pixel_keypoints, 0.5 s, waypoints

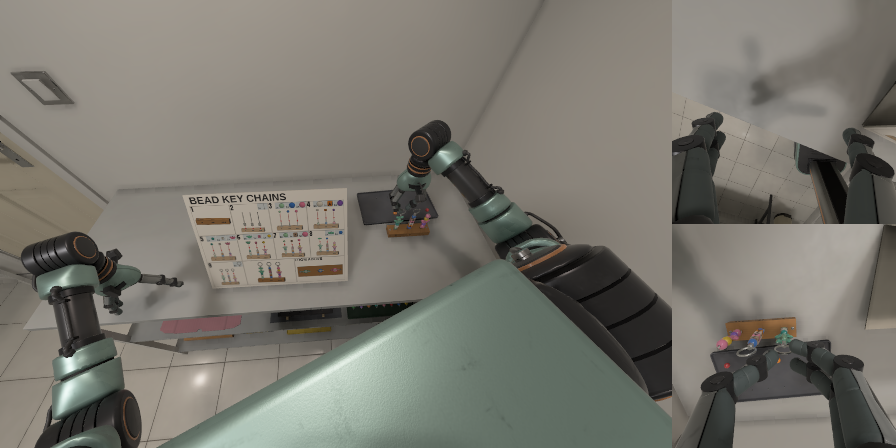R 212 -54 700, 0 58 81, -100 5 -3, 11, tips 0 -15 145, 12 14 146, -12 14 147. L -512 194 611, 0 58 81, 90 -36 26, 126, tips 0 75 145, 12 -74 147, -12 -74 147. Base. Camera 1486, 0 -58 -81

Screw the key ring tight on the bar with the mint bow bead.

R577432506568468519565481490t500500500i500500500m500500500 L277579500 B500500500
